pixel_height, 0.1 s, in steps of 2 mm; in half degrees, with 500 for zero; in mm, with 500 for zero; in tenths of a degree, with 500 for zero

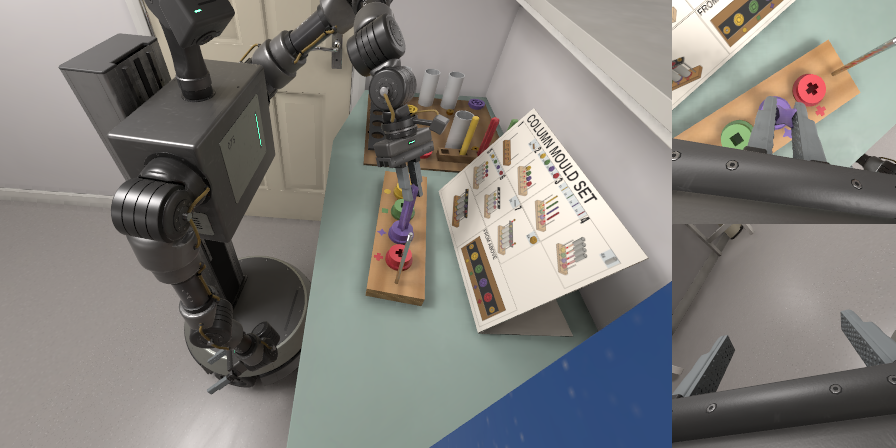R -374 1120 347, -81 37 -46, -32 39 87, 110. L 170 456 503, 28 86 -42, -83 0 -56, 17. Base. Camera 1487, 2 74 67, 100 -2 0

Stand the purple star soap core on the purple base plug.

R211374184 L411192516500500500510 B500500500
